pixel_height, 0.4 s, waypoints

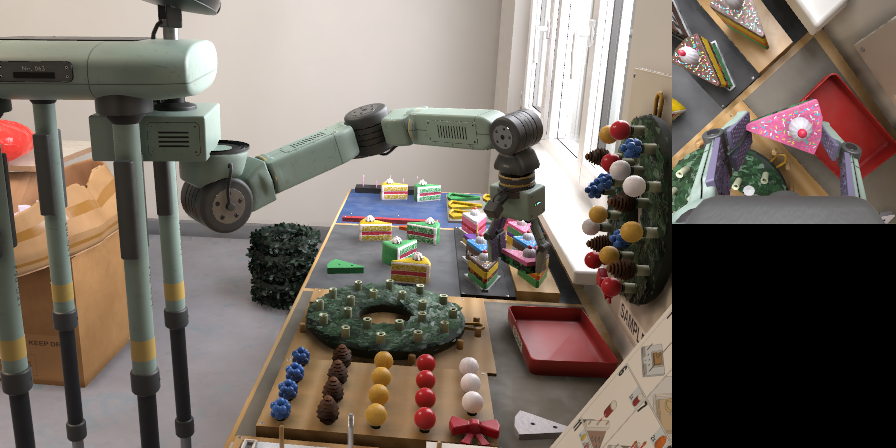R 345 429 1223, 13 98 12, 66 0 -75, 83. Base. Camera 553, 0 29 96, 100 -1 0

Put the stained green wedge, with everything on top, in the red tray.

R532276124500564500495 B500500500
